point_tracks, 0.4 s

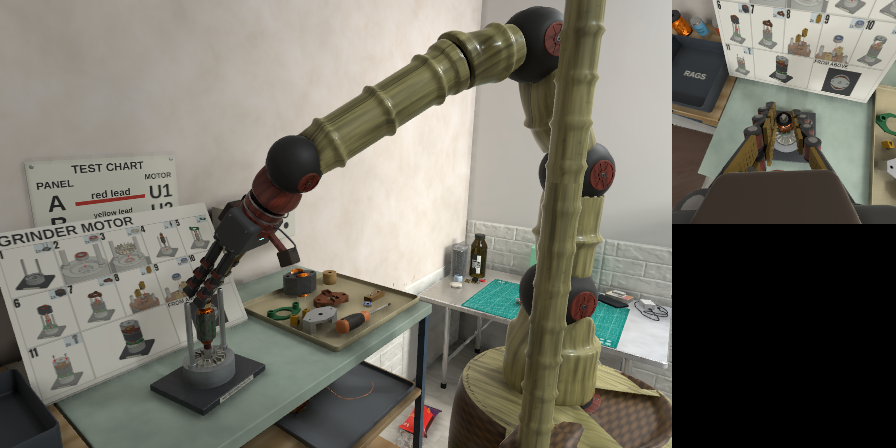R -221 109 702, -59 70 41, 40 -19 90, 22. Camera 440, 0 -97 -22
0: (239.5, 239.2, 0.653)
1: (195.7, 291.7, 0.683)
2: (212.9, 283.5, 0.721)

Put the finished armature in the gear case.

0: (240.6, 245.5, 0.656)
1: (199.6, 296.1, 0.692)
2: (211.6, 290.1, 0.718)
